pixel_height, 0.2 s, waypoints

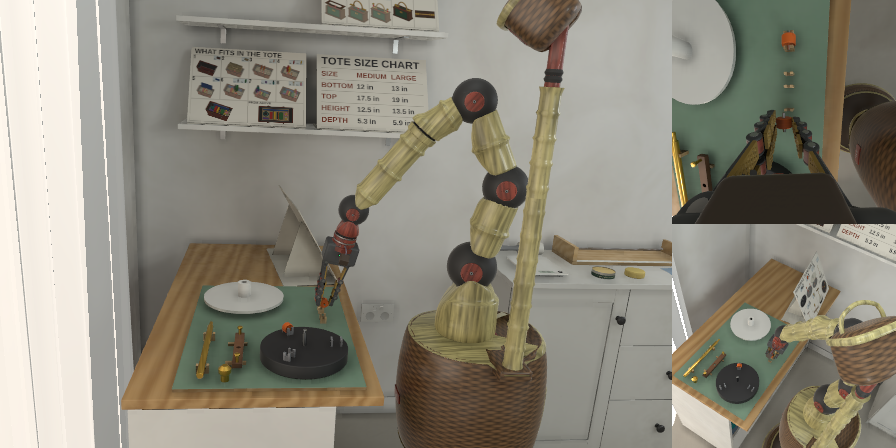R 4 628 1557, -23 97 12, 97 21 14, 25. Camera 714, 1 26 97, 100 -5 0

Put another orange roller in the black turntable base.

R325288116501488498490
